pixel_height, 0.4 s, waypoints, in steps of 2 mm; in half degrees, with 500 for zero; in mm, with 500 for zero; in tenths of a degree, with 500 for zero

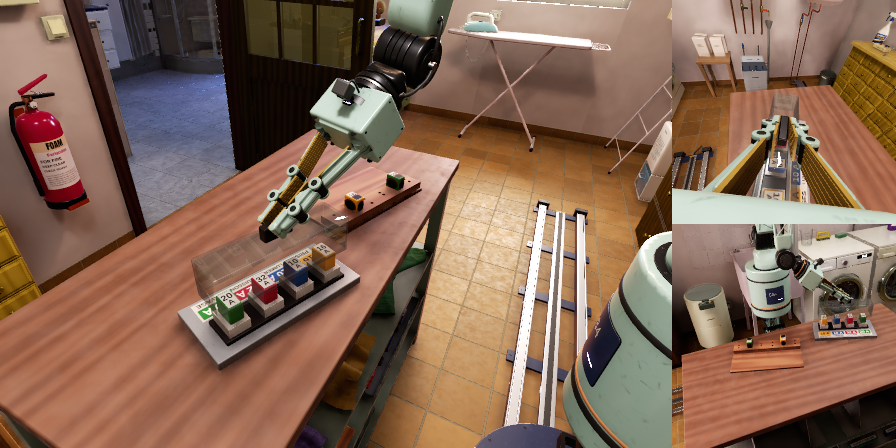R -77 337 516, -59 61 -54, -68 0 74, 16. Base. Camera 1365, 2 56 83, 100 -3 0

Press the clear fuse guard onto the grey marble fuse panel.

R279226506501500499494 B500500500
